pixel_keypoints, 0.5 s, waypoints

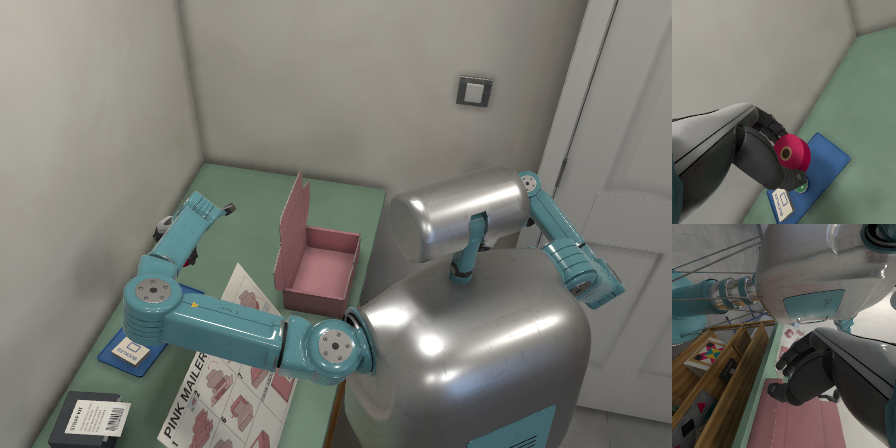R 309 72 1560, -64 51 57, -32 50 -80, 22, tips 15 28 124, 21 66 125, 4 65 125. L -359 66 1456, -3 72 69, 82 42 -39, 51, tips 15 -11 124, 21 -78 125, 4 -78 125. Base. Camera 2085, 1 -73 -68

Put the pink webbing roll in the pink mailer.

R662505500625534502622550498t500500500i500500500m500500500 L364445441378515447358497443t501484498i499511498m500506499 B500500500
